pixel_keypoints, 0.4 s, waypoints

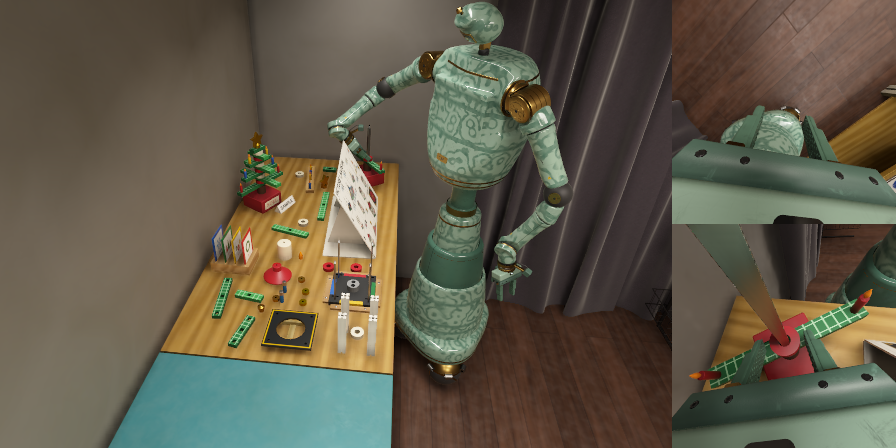R 143 -327 2313, 68 50 54, 24 54 -81, 54. L 664 275 1898, 13 89 43, -87 31 -38, 54. Base. Camera 1954, 0 -83 -56

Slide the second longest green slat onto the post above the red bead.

R501329474514352478519360478 L668564500 B500500500
